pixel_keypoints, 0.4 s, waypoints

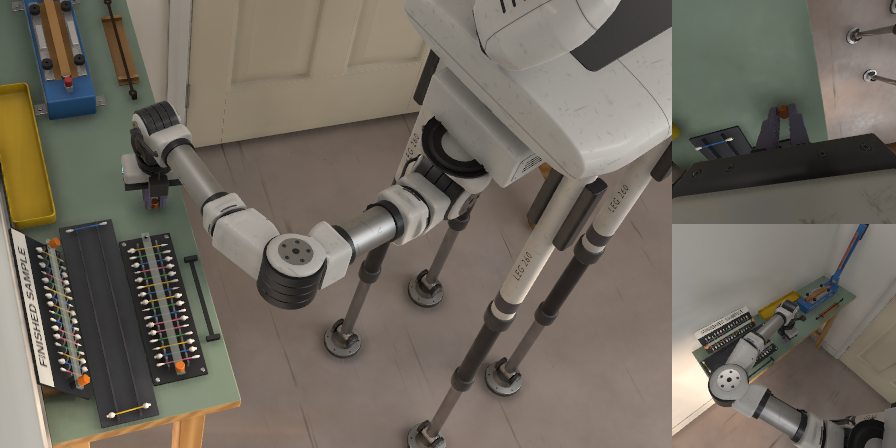R -328 -42 1912, -16 54 83, 96 -11 26, 14. Camera 2441, 15 -54 -83

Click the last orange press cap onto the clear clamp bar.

R318402474312462477322460475
